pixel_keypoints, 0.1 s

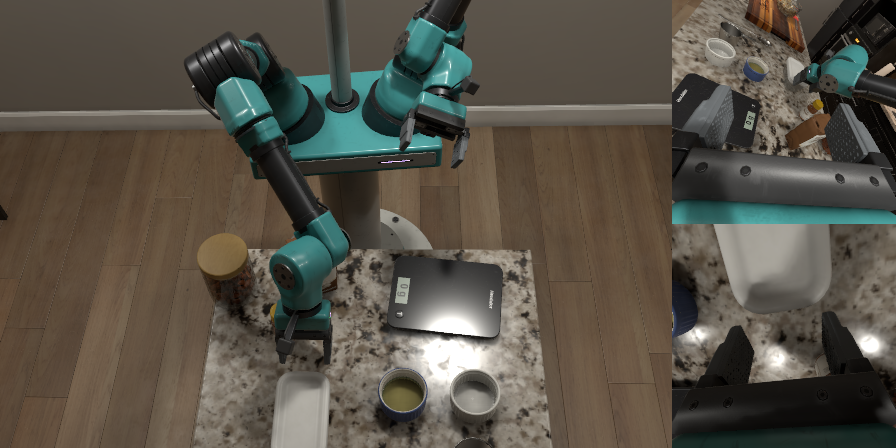R -56 234 1451, 3 86 51, -100 -1 8, 70. L 178 -137 1476, -19 89 -42, -94 -29 -19, 94. Camera 2318, -7 -58 -81

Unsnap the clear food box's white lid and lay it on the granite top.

R466626515493706513445704513 L603310500
